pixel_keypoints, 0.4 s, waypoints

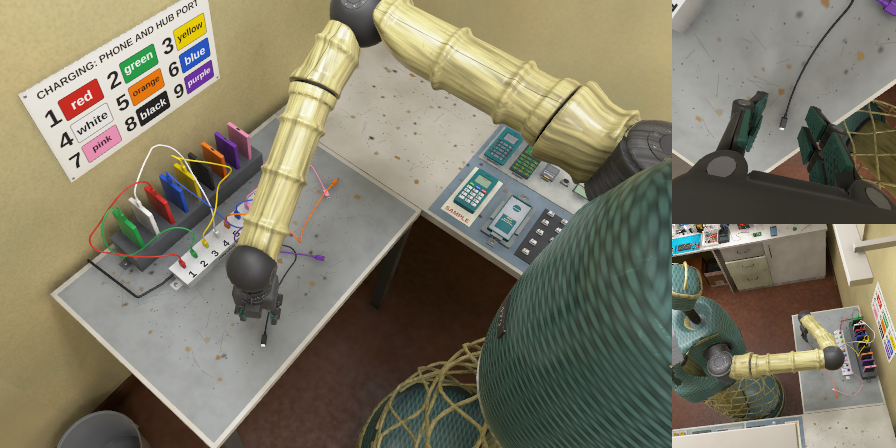R -162 181 1089, -7 46 88, 99 12 1, 52. Camera 1117, 7 -53 -84

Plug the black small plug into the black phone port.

R423615530410639527442645527
